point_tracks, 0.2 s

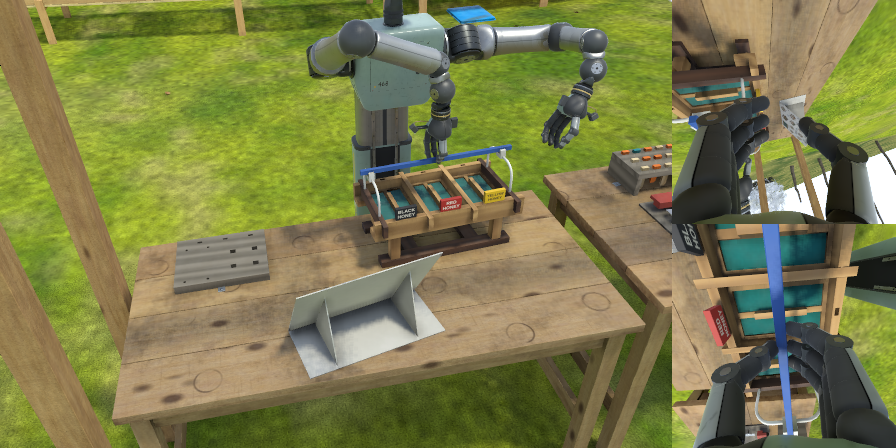R 328 -218 1859, 4 77 63, -24 -61 76, 6, tips 0 -14 144, 23 9 146, 0 9 146, -23 9 146. L 679 -252 1762, -39 90 19, 24 30 -93, 34, tips 0 27 145, 23 -25 147, 0 -25 147, -23 -25 147. Base. Camera 1251, -6 -81 -59
0: (438.8, 123.2, 1.783)
1: (437.6, 157.9, 1.849)
2: (434.6, 153.8, 1.869)
3: (0.000, -0.014, 0.144)
4: (0.023, 0.009, 0.146)
5: (0.000, 0.009, 0.146)
6: (-0.023, 0.009, 0.146)
10: (574.4, 104.2, 1.739)
11: (561.2, 142.3, 1.737)
12: (550.8, 139.5, 1.786)
13: (0.000, 0.027, 0.145)
14: (0.023, -0.025, 0.147)
15: (0.000, -0.025, 0.147)
16: (-0.023, -0.025, 0.147)
base: (0.000, 0.000, 0.000)

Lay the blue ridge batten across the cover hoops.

0: (438.5, 124.8, 1.786)
1: (437.0, 159.0, 1.855)
2: (434.7, 155.8, 1.870)
3: (0.000, 0.012, 0.131)
4: (0.023, -0.006, 0.139)
5: (0.000, -0.006, 0.138)
6: (-0.023, -0.010, 0.137)
10: (574.4, 104.2, 1.739)
11: (561.3, 142.3, 1.737)
12: (550.8, 139.4, 1.787)
13: (0.000, 0.026, 0.145)
15: (0.000, -0.024, 0.147)
16: (-0.023, -0.024, 0.147)
